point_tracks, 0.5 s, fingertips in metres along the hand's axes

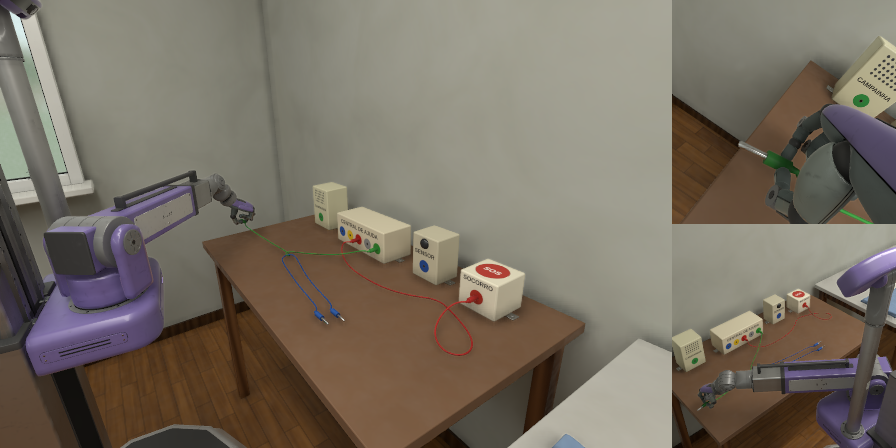R -373 1 1510, -5 88 47, 81 -24 54, 0, tips 18 36 104, 20 59 104, 7 32 71, -8 28 65, -17 31 56. Base. Camera 549, -5 -94 -34
0: (241.4, 196.3, 1.453)
1: (241.2, 223.8, 1.504)
2: (245.8, 222.6, 1.515)
3 thumb: (0.018, 0.036, 0.104)
4 index: (0.020, 0.059, 0.104)
5 middle: (0.007, 0.032, 0.071)
6 ring: (-0.008, 0.028, 0.065)
7 little: (-0.017, 0.031, 0.056)
base: (0.000, 0.000, 0.000)

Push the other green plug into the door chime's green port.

0: (241.5, 196.4, 1.455)
1: (241.2, 223.9, 1.506)
2: (245.9, 222.7, 1.516)
3 thumb: (0.018, 0.042, 0.099)
4 index: (0.021, 0.050, 0.099)
5 middle: (0.007, 0.032, 0.070)
6 ring: (-0.008, 0.028, 0.064)
7 little: (-0.017, 0.031, 0.057)
base: (0.007, 0.120, 0.000)
